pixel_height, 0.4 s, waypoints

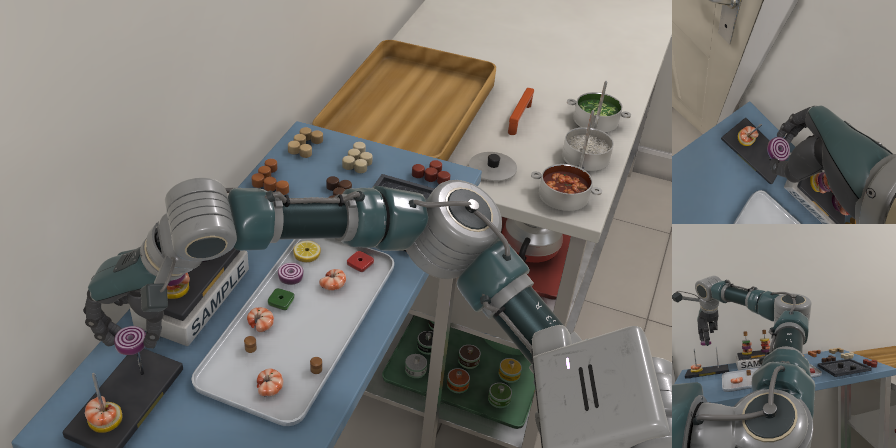R -253 818 744, -1 100 0, -98 -1 20, 33, tips 16 21 125, 23 70 125, 7 69 125, -10 43 57, -22 41 52. Base. Camera 957, 0 65 76, 100 0 0

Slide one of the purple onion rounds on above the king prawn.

R093342151501525500485t500507499i500498500m500496499r500500500l500500500 B500500500
